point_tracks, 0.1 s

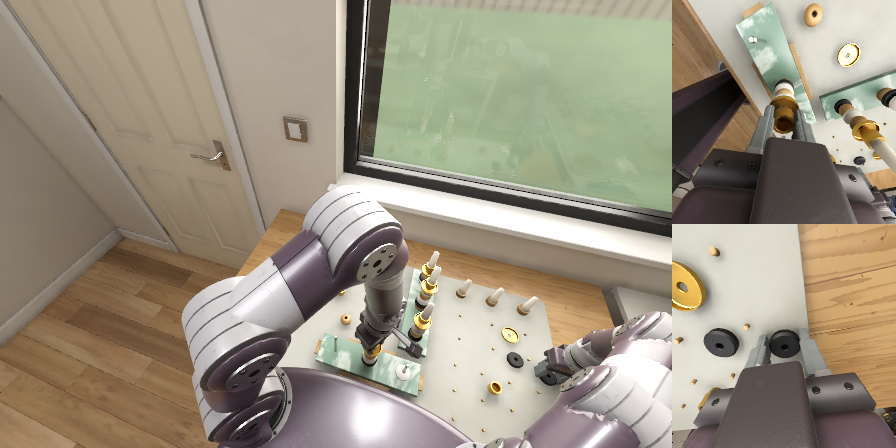R 614 435 792, 0 68 74, 94 25 -23, 43. L 94 300 692, 0 67 74, 80 -44 41, 29. Base. Camera 902, 0 -68 -74
0: (574.6, 360.8, 0.704)
1: (535.7, 369.5, 0.799)
2: (560.0, 377.7, 0.785)
10: (378.0, 322.6, 0.603)
11: (379.5, 336.0, 0.702)
12: (365.1, 348.0, 0.682)
base: (0.000, 0.000, 0.000)

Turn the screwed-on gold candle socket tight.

0: (574.4, 360.7, 0.704)
1: (537.5, 370.2, 0.799)
2: (557.9, 377.0, 0.787)
10: (377.7, 322.0, 0.605)
11: (379.1, 340.5, 0.695)
12: (365.0, 343.0, 0.691)
